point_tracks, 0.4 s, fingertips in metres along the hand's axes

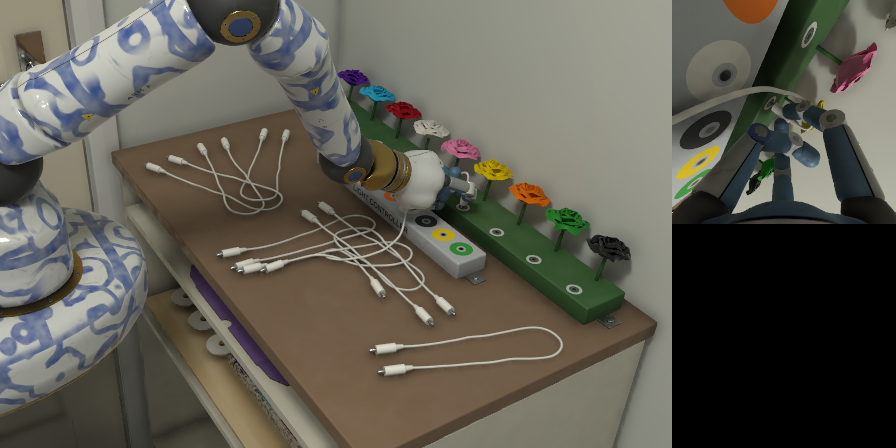R 194 -46 1314, 72 17 67, 45 -86 -26, 16, tips 0 28 101, 11 1 143, -9 2 143. Base. Camera 1585, 4 -83 -55
0: (409.3, 176.4, 1.233)
1: (454.9, 202.9, 1.319)
2: (466.2, 182.8, 1.310)
3 thumb: (0.000, 0.028, 0.101)
4 index: (0.011, 0.001, 0.143)
5 middle: (-0.009, 0.002, 0.143)
base: (0.000, 0.000, 0.000)

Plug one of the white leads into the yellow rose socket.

0: (409.3, 178.9, 1.236)
1: (454.4, 205.8, 1.322)
2: (465.8, 185.8, 1.313)
3 thumb: (0.000, 0.028, 0.102)
4 index: (-0.008, -0.004, 0.132)
5 middle: (0.009, -0.004, 0.132)
